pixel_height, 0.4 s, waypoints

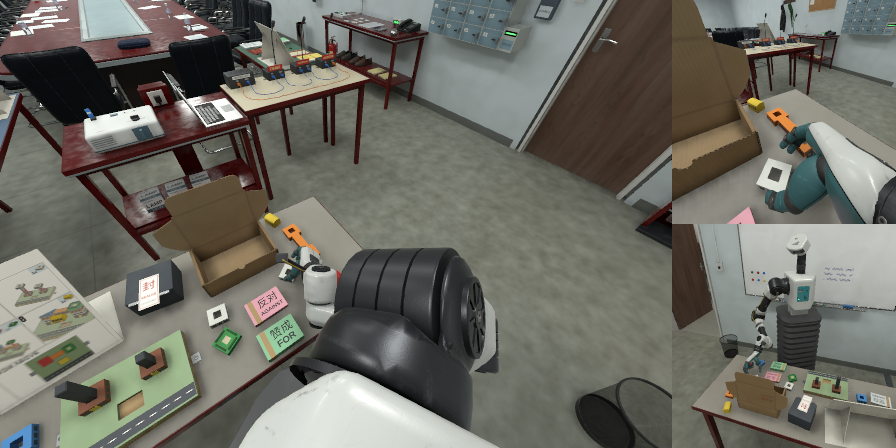R -133 670 423, -59 79 16, 26 -1 97, 64, tips 14 8 124, 23 86 126, 6 86 125, -10 40 66, -21 39 59. Base. Head -65 48. Camera 729, 0 74 67, 100 0 0

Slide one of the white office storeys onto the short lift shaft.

R290271017500503503499t500500500i500500500m500500500r500500500l500500500 B500500500
